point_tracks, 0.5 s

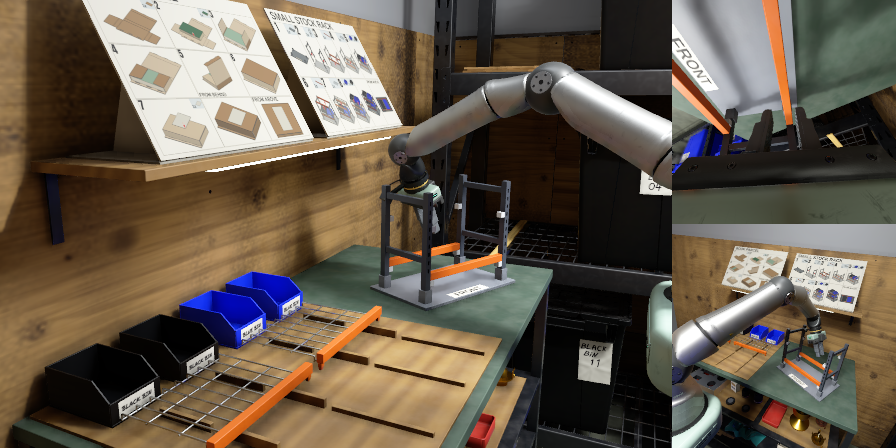R 237 6 1488, 34 80 49, -57 -24 79, 26. Base. Camera 1319, 0 -97 -22
0: (415.8, 185.7, 1.429)
1: (435.3, 227.5, 1.470)
2: (422.5, 223.1, 1.506)
base: (0.000, 0.000, 0.000)

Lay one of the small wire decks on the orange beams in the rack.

0: (419.5, 146.0, 1.361)
1: (428.9, 200.3, 1.382)
2: (408.7, 185.1, 1.457)
